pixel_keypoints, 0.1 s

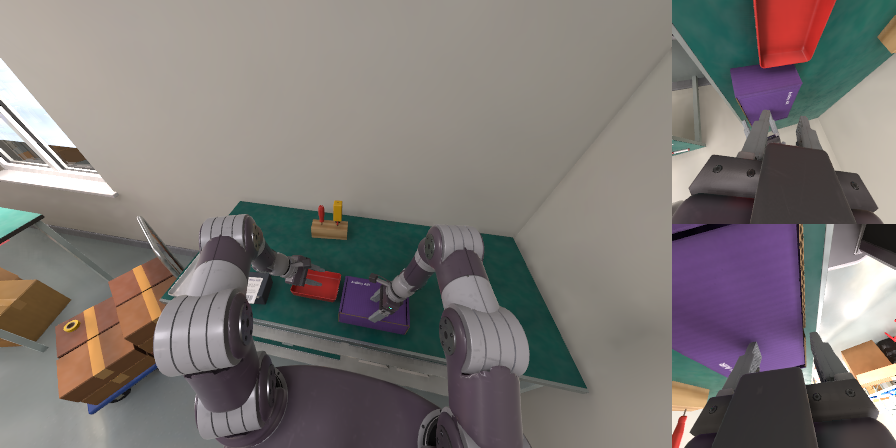R 142 313 829, -42 65 64, -20 62 -76, 71. L -63 193 816, 67 37 64, 19 -92 34, 40. Base. Head 12 44. Camera 905, 0 -72 -70

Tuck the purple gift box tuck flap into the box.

R556603501538606505536644495 L456565500484565501480590501 B500500500 E500500
